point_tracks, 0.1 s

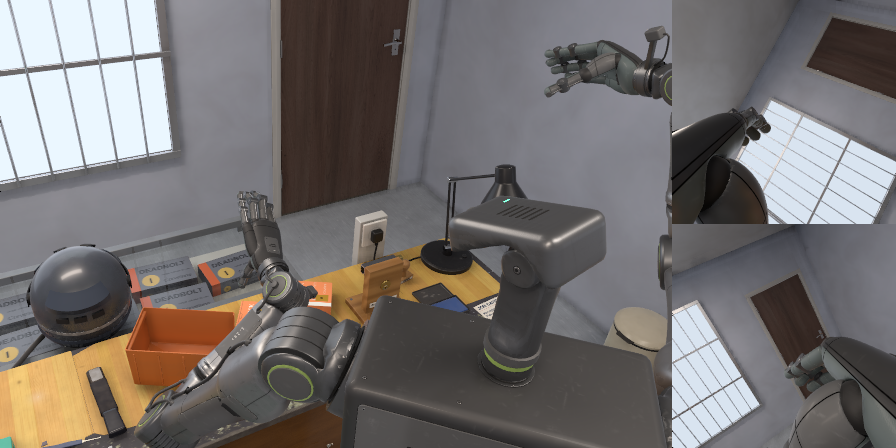R 418 -292 1162, -88 14 46, 26 -67 70, 114, tips 18 -13 147, 25 124 148, 5 125 149, -15 125 145, -33 123 122. L -212 38 1401, -64 3 77, -12 98 -13, 114, tips 18 44 125, 25 -154 126, 5 -155 126, -15 -155 122, -37 -150 98. Camera 1195, 5 -82 -57
0: (620.1, 54.7, 1.107)
1: (551.6, 89.3, 1.115)
2: (552.2, 55.2, 1.209)
3: (0.018, -0.013, 0.147)
4: (0.025, 0.124, 0.148)
5: (0.005, 0.125, 0.149)
6: (-0.015, 0.125, 0.145)
7: (-0.033, 0.123, 0.122)
10: (272.9, 239.2, 1.309)
11: (239.8, 268.2, 1.392)
12: (248.0, 211.2, 1.411)
13: (0.018, 0.044, 0.125)
14: (0.025, -0.154, 0.126)
15: (0.005, -0.155, 0.126)
16: (-0.015, -0.155, 0.122)
17: (-0.037, -0.150, 0.098)

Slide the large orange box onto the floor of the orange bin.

0: (620.1, 54.8, 1.106)
1: (551.6, 89.4, 1.115)
2: (552.3, 55.1, 1.209)
10: (270.4, 245.1, 1.321)
11: (247.8, 280.0, 1.410)
12: (243.9, 223.2, 1.427)
13: (0.018, 0.043, 0.126)
17: (-0.037, -0.149, 0.098)
